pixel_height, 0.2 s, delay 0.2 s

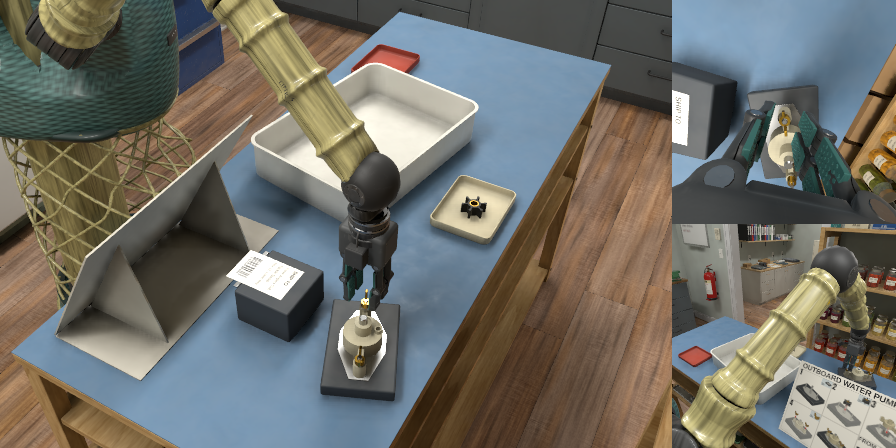R 54 890 837, 0 100 1, 87 0 -49, 34. Base. Camera 989, 0 67 75, 100 0 0

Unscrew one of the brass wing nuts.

R365286105500606501500 B500500500
